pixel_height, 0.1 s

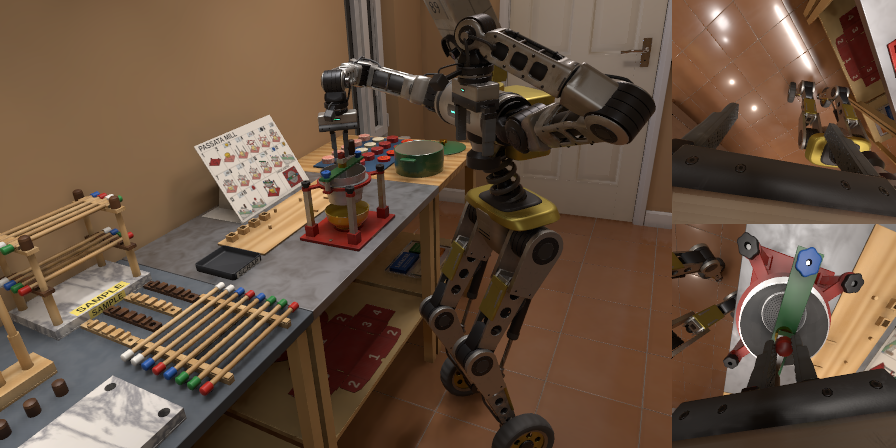R -31 457 1461, 0 100 0, -100 0 1, 20. L 249 318 1008, 0 100 0, -21 0 98, 110. Base. Camera 709, -4 43 90, 100 10 0

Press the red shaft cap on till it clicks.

R340152252500500500511 L473141391 B500500500
